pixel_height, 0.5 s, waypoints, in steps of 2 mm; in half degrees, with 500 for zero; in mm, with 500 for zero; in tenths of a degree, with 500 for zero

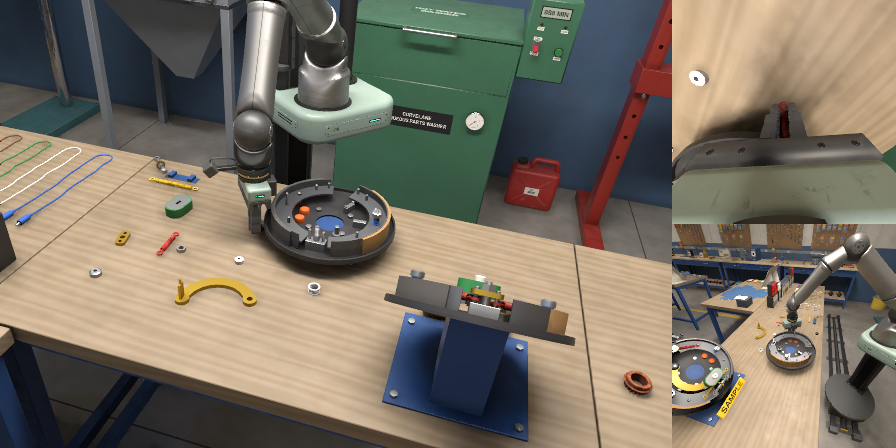R -128 693 1002, 0 100 0, -33 0 94, 12. Base. Camera 1507, 4 56 83, 100 -7 0

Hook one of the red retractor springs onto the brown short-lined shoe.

R249214407500500500488 B500500500
